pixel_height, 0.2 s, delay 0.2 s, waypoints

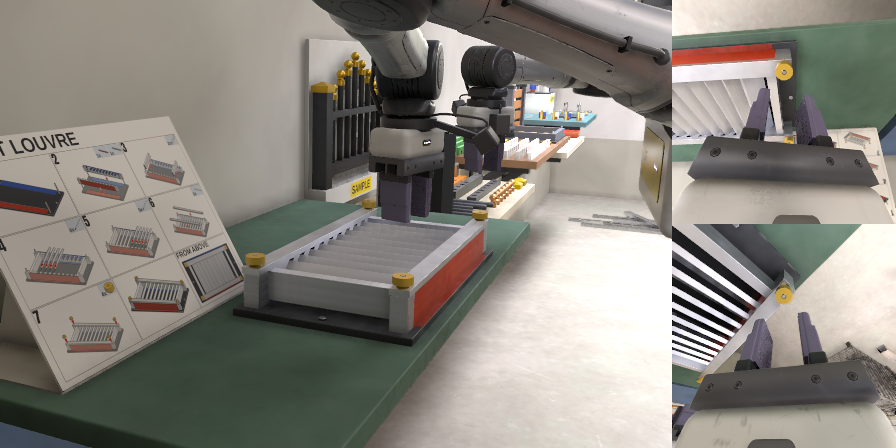R 269 191 1325, 0 100 0, 87 0 49, 33. L 91 191 917, 0 100 0, -61 0 -79, 33. Base. Camera 365, 0 23 97, 100 -2 0

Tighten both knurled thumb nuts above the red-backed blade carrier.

done
